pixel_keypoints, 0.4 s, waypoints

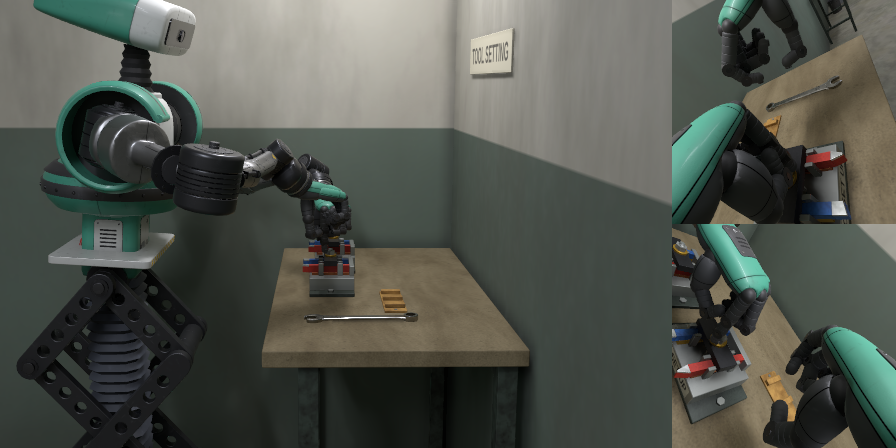R -14 21 1654, 19 92 33, 73 -36 58, 17, tips 17 24 106, 17 70 108, 7 43 74, -10 40 66, -22 39 59. L -23 50 1769, 4 99 -13, -36 14 92, 0, tips 21 -44 80, 17 -47 124, 6 -44 75, -10 -40 66, -23 -39 60. Base. Camera 442, 0 -99 -17

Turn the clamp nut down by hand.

R480431500484520499500508501t500500500i500500500m500500500r500500499l500500500 L491450514491531515494529515t500500500i500501499m500500500r500500500l500500500 B500500500
